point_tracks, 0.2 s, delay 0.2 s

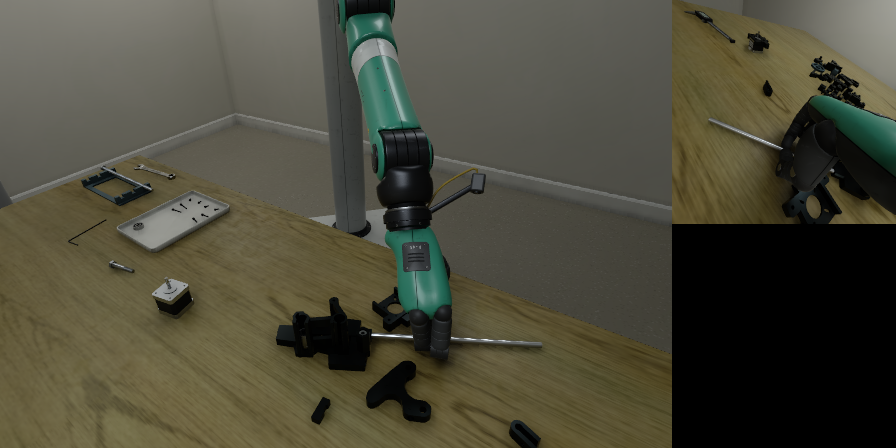R 143 167 586, 22 83 51, -17 55 -82, 0, tips 24 46 133, 27 67 136, 9 56 78. Camera 467, -7 -84 -54
0: (426.6, 276.2, 0.525)
1: (435.9, 335.7, 0.594)
2: (436.3, 346.7, 0.578)
3: (0.024, 0.046, 0.133)
4: (0.027, 0.067, 0.136)
5: (0.009, 0.056, 0.078)

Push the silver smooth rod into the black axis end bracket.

0: (412.7, 275.6, 0.528)
1: (423.6, 334.8, 0.597)
2: (423.7, 345.8, 0.581)
3: (0.026, 0.055, 0.129)
4: (0.029, 0.058, 0.131)
